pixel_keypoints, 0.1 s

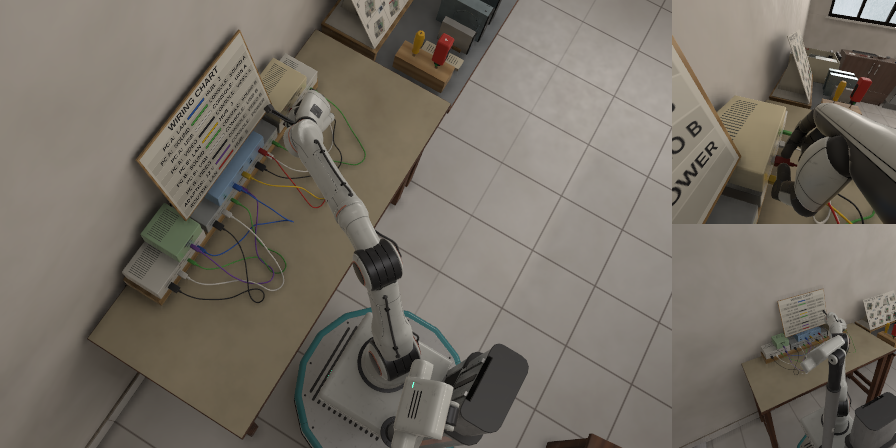R -124 -331 2076, -40 3 92, 58 -76 27, 0, tips 23 50 154, 26 80 157, 10 64 89, -15 61 80, -31 59 73. Base. Camera 1973, 6 -33 -94

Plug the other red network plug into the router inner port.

R469322500455334501457330500t506529484i506472481m500500500r500501499l500501500 B500500500
